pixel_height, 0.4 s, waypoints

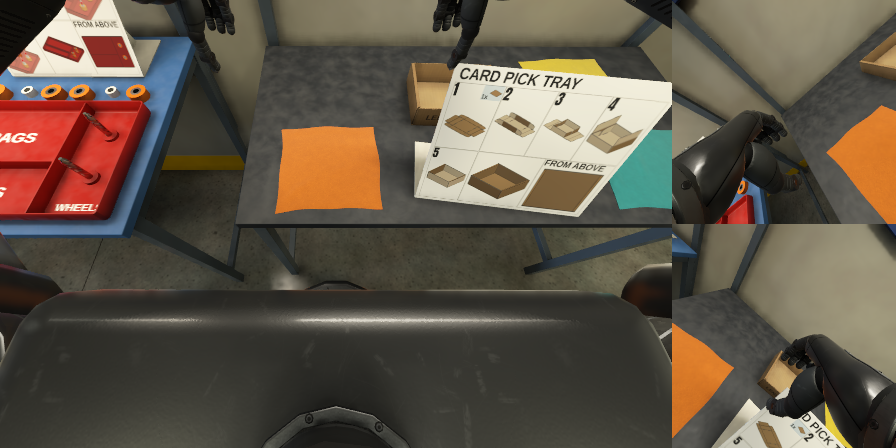R 185 251 434, -1 99 16, -14 -16 98, 63, tips 15 8 124, 21 86 125, 4 86 125, -13 87 121, -28 89 109. L -192 256 433, 3 99 16, -14 16 -98, 63, tips 15 -8 124, 21 -86 125, 4 -86 125, -12 -87 122, -28 -89 109. Base. Head 0 66. Camera 573, 0 92 39, 100 0 0

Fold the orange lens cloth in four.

R448040322500500500501t500499500i500500500m500500500r500500500l500500500 L220042318500500500500t500500500i500500500m500500500r500500500l500500500 B500535500
